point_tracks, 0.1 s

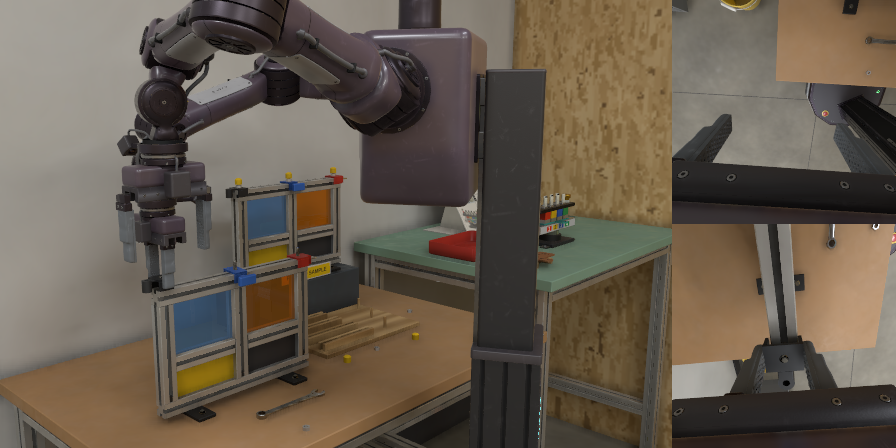R -323 103 1337, 1 99 17, 71 11 -70, 38. L -244 33 1053, 1 98 18, 72 -13 68, 110. Base. Camera 1344, -1 -98 -19
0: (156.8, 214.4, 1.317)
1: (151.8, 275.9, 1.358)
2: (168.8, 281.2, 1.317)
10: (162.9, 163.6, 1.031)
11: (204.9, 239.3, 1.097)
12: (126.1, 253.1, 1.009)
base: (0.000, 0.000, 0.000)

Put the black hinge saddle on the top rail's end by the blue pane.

0: (158.1, 221.9, 1.319)
1: (154.4, 283.2, 1.358)
2: (168.5, 288.0, 1.324)
10: (161.2, 163.8, 1.031)
11: (203.4, 239.5, 1.097)
12: (124.4, 253.3, 1.009)
